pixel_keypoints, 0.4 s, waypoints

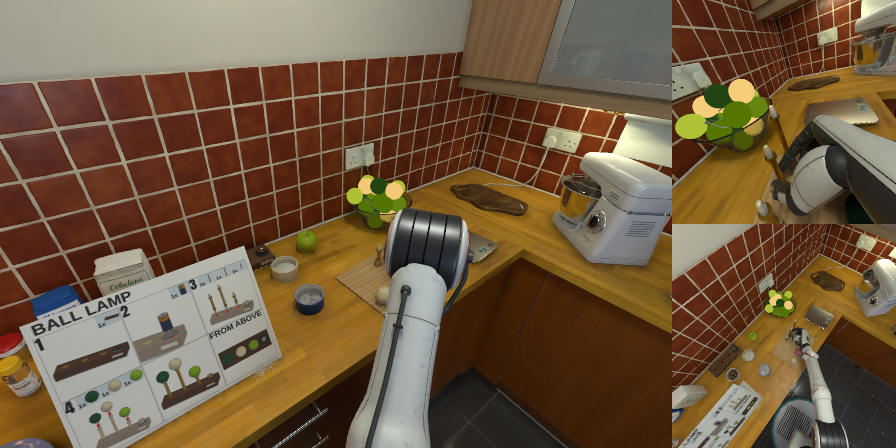R 196 79 1113, -50 23 84, 77 -34 55, 5, tips 22 47 175, 23 85 177, 9 62 103, -14 57 92, -30 56 83. Base. Head -42 32. Camera 1631, 0 -85 -53

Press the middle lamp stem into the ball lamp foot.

R578522499551535497558529502t499494501i499507501m500500502r500500502l500500502
